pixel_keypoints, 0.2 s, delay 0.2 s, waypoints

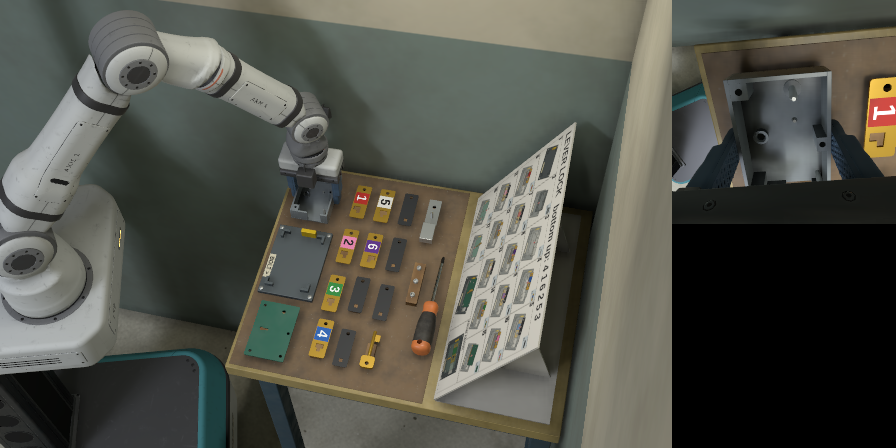R -37 -59 1879, 8 56 83, 96 17 -20, 72. Base. Camera 1544, -8 -55 -83

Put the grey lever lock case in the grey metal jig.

R464411472451464473493474474 B500500500
